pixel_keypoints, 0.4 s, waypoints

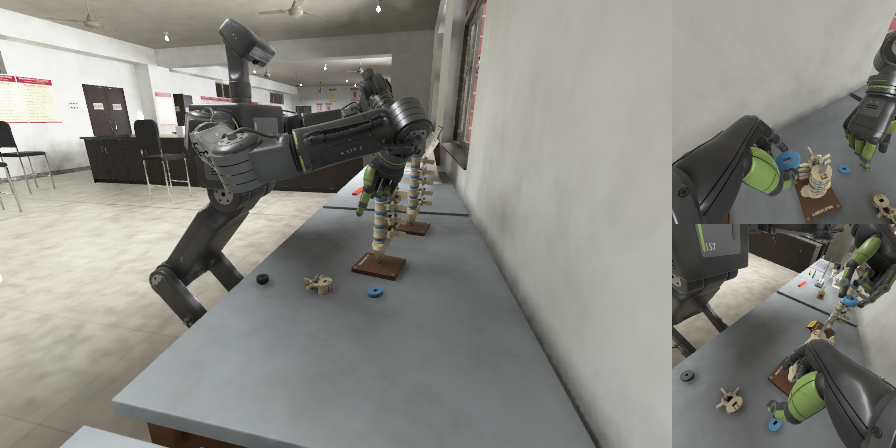R 58 -41 703, -35 87 35, 15 -32 94, 34, tips 15 13 124, 15 81 126, 7 43 74, -10 41 66, -21 39 59. L 160 -192 831, -19 97 -13, -91 -12 40, 16, tips 15 -24 124, 15 -67 125, 7 -44 66, -10 -41 59, -21 -41 53. Base. Camera 391, -1 -95 -31

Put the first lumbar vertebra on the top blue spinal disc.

R508494571490569560491554557t500500500i500500500m500500500r500500500l500500499 L566323474554386470562387477t500495499i501505499m500500500r500500500l500500500 B500500500
